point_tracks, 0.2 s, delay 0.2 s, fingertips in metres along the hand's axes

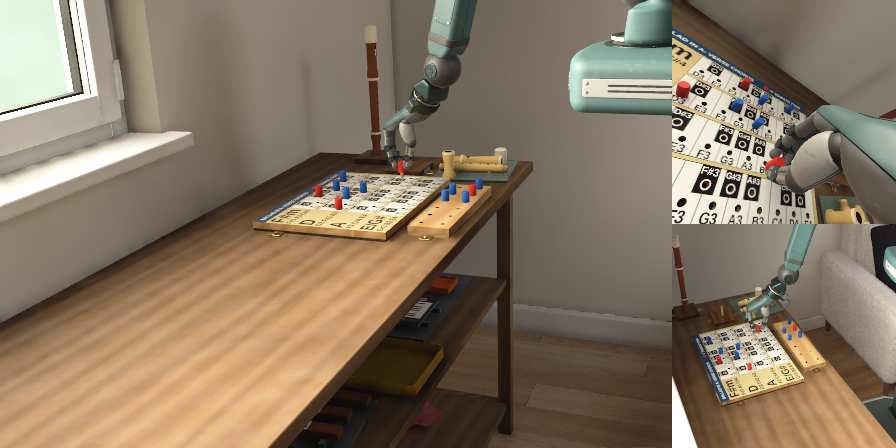R 143 -134 1830, 7 95 31, -67 -18 72, 7, tips 15 34 124, 24 56 126, 6 56 125. Base. Camera 1318, -7 -95 -31
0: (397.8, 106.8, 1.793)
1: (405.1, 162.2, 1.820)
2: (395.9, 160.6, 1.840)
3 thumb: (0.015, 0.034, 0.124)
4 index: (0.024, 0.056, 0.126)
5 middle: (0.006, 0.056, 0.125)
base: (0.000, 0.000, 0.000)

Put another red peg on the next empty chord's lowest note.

0: (386.6, 120.6, 1.799)
1: (392.7, 175.3, 1.830)
2: (385.9, 174.0, 1.843)
3 thumb: (0.016, 0.045, 0.121)
4 index: (0.022, 0.049, 0.123)
5 middle: (0.006, 0.052, 0.123)
